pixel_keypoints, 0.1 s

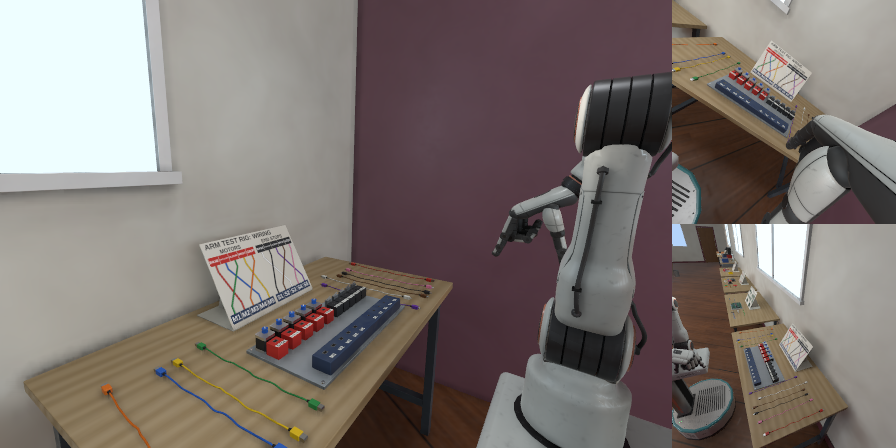R 518 84 858, -2 98 19, -81 -12 57, 97, tips 21 -16 175, 22 143 178, 9 62 105, -14 57 94, -30 55 85. Base. Camera 533, 2 -98 -19

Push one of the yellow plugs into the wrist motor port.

R695479500717552497664539502t500500500i500505498m500500501r500500500l500500500 B525456516
